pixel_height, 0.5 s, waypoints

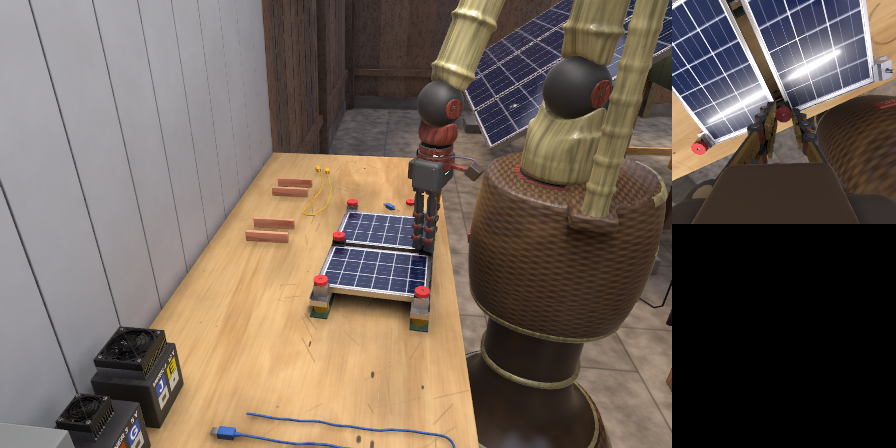R 185 498 862, 0 100 1, 54 -1 84, 24. Base. Camera 584, 0 47 88, 100 1 0

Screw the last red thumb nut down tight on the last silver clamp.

R426237087499501500517 B500501500
